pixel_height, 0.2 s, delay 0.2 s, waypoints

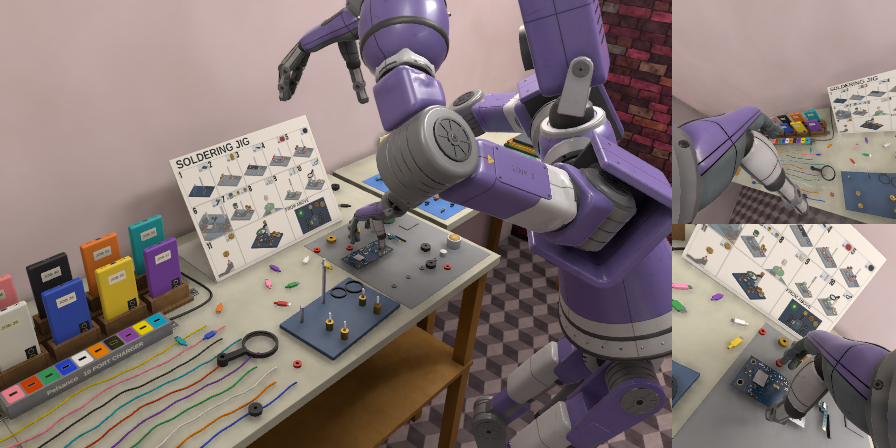R 99 841 1289, -1 100 1, -70 -1 71, 67, tips 15 6 125, 23 88 126, 6 88 125, -10 41 66. L -8 336 948, 0 100 0, 98 0 -19, 96, tips 15 12 123, 21 -106 124, 4 -106 125, -13 -107 122. Base. Camera 877, 1 52 85, 100 -3 0

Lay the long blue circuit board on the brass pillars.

R366247026499499500499t500500500i500500500r500500500 L324092541500500500500 B500500500
